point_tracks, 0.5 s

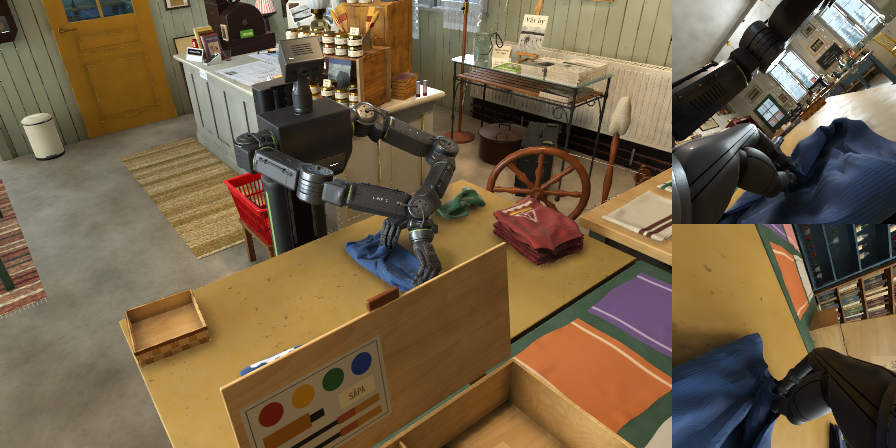R 229 163 1346, -30 91 28, 51 41 -76, 0, tips 12 31 104, 18 41 105, 4 42 106, -10 38 103, -23 40 92. L 145 60 1530, -40 91 9, 65 21 73, 0, tips 12 -34 104, 19 -42 105, 3 -40 106, -10 -38 102, -23 -40 92. Base. Camera 888, -8 -85 -52
0: (437.3, 243.8, 1.312)
1: (418.6, 282.5, 1.353)
2: (423.4, 286.2, 1.338)
3: (0.012, 0.031, 0.104)
4: (0.018, 0.041, 0.105)
5: (0.004, 0.042, 0.106)
6: (-0.010, 0.038, 0.103)
7: (-0.023, 0.040, 0.092)
10: (399.2, 206.5, 1.519)
11: (385.0, 243.5, 1.537)
12: (381.2, 242.3, 1.522)
13: (0.012, -0.034, 0.104)
14: (0.019, -0.042, 0.105)
15: (0.003, -0.040, 0.106)
16: (-0.010, -0.038, 0.102)
17: (-0.023, -0.040, 0.092)
base: (0.000, 0.000, 0.000)

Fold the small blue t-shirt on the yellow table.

0: (437.3, 243.8, 1.312)
1: (414.1, 278.9, 1.368)
2: (428.2, 289.9, 1.324)
3: (0.013, 0.013, 0.104)
4: (0.018, 0.066, 0.105)
5: (0.004, 0.065, 0.105)
6: (-0.010, 0.063, 0.102)
7: (-0.023, 0.062, 0.093)
10: (399.2, 206.5, 1.519)
11: (388.7, 244.6, 1.552)
12: (377.3, 241.1, 1.508)
13: (0.013, -0.012, 0.104)
14: (0.018, -0.067, 0.105)
15: (0.003, -0.065, 0.105)
16: (-0.011, -0.060, 0.103)
17: (-0.024, -0.064, 0.092)
